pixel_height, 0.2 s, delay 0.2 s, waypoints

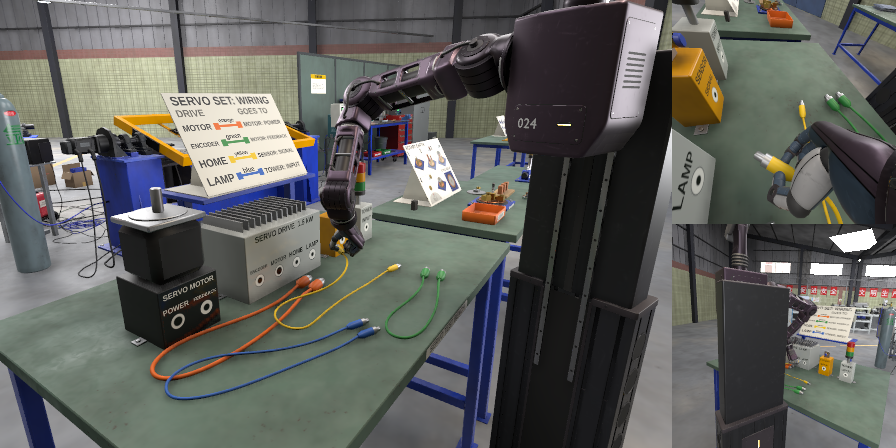R 9 392 1025, -44 85 28, 88 35 34, 5, tips 15 25 91, 15 48 92, 5 38 53, -9 36 47, -18 36 43. Base. Camera 471, 0 29 96, 100 1 0

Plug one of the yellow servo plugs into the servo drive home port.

R322260073492455510495t501515492i504484489r500500500l500500500 B500500501
